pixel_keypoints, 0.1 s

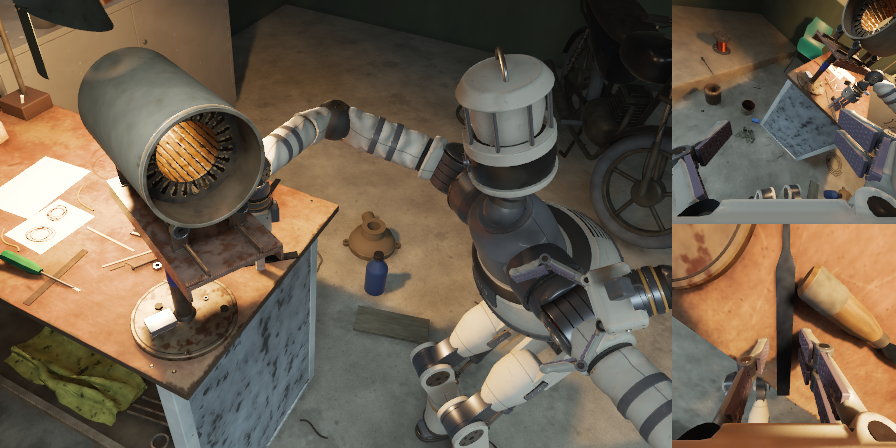R -169 68 1219, -5 75 66, -29 -64 71, 38. L 266 137 786, -87 31 38, -17 -91 37, 120. Camera 885, 4 -75 -66

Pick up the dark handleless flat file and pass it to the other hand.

R419484502424561502419534502 L778610500673573500703719500
